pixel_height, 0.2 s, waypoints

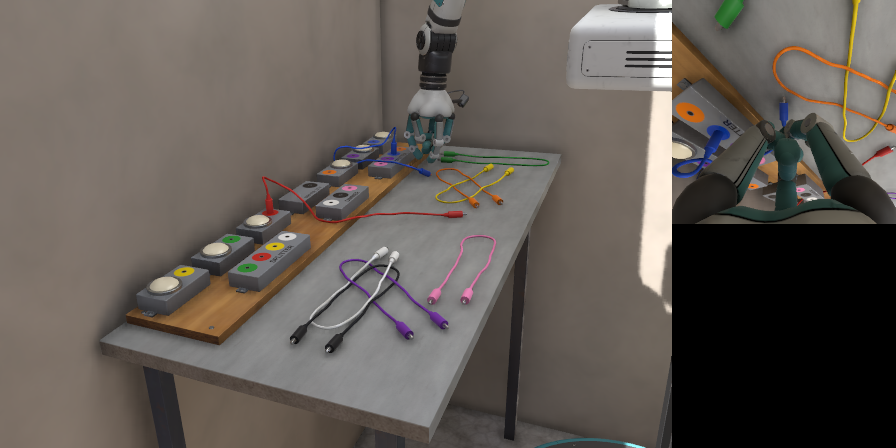R 187 419 1402, -8 99 -6, -34 -9 -94, 27, tips 0 21 114, -6 5 129, 12 16 147, 15 -17 85, -19 -7 146. Base. Camera 473, -2 38 92, 100 5 0

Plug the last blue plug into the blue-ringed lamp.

R426161038501500500501t500504495i490500488m500500500r497501508l500500500
